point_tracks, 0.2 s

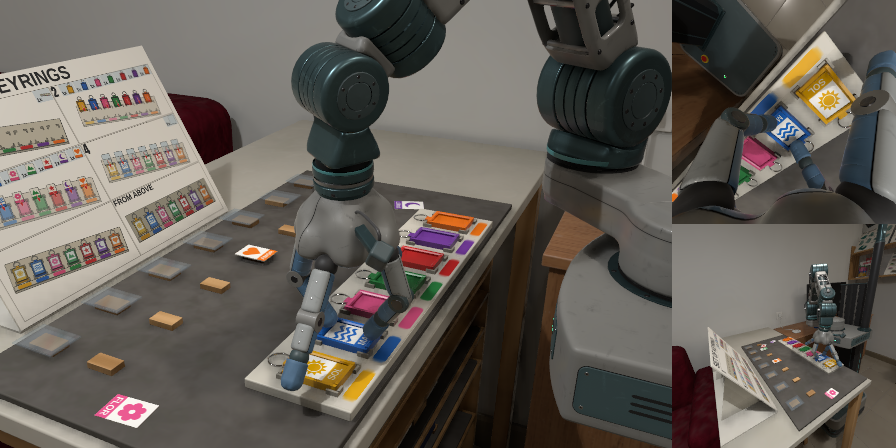R 15 104 745, 5 88 48, -89 -18 42, 32, tips 0 -26 157, 124 0 138, 0 26 157, -124 0 138. Camera 1276, 0 -92 -39
0: (344.5, 221.5, 0.688)
1: (370.8, 323.9, 0.735)
2: (327.7, 312.6, 0.756)
3: (0.000, -0.026, 0.157)
4: (0.124, 0.000, 0.138)
5: (0.000, 0.026, 0.157)
6: (-0.124, 0.000, 0.138)

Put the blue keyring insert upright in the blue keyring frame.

0: (344.4, 214.7, 0.685)
1: (373.9, 318.7, 0.730)
2: (324.8, 306.0, 0.755)
3: (0.000, -0.029, 0.158)
5: (0.000, 0.029, 0.158)
